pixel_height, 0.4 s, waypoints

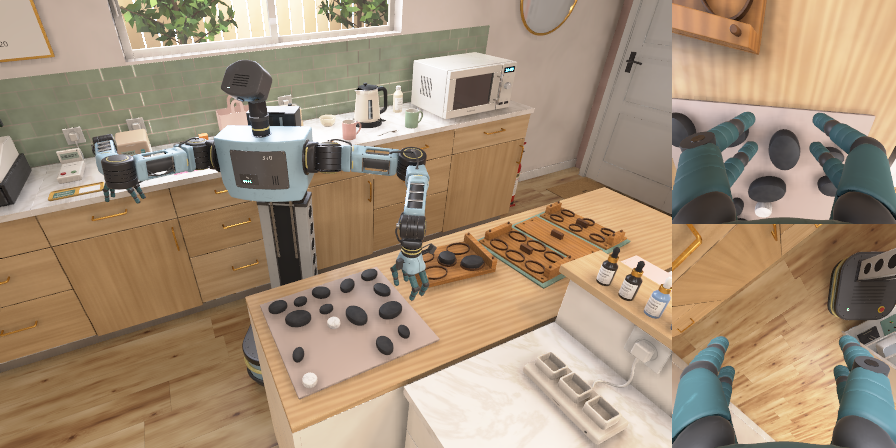R -862 735 1388, 0 100 0, 99 0 -15, 112, tips 19 -66 131, 19 66 131, -19 66 131, -19 -66 131. L 191 834 928, 2 100 1, 48 0 -87, 59, tips 18 37 131, 19 -38 131, -19 -38 131, -19 38 131. Base. Camera 916, -2 54 84, 100 4 0

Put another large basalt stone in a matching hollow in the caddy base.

R124196181500500500500 L392299065499495502499t500500500m500500500 B500500500
